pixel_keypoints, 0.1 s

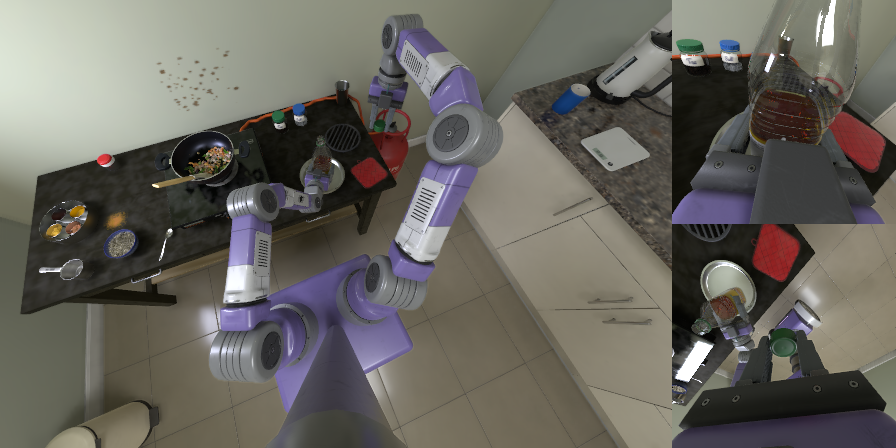R 135 -306 690, -5 50 86, 96 27 -10, 36. L -56 -252 967, 19 -79 59, 98 19 -7, 76. Camera 917, 0 -37 -93

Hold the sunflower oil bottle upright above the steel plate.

R548290507532348505546353506 L479440500496415501476409499
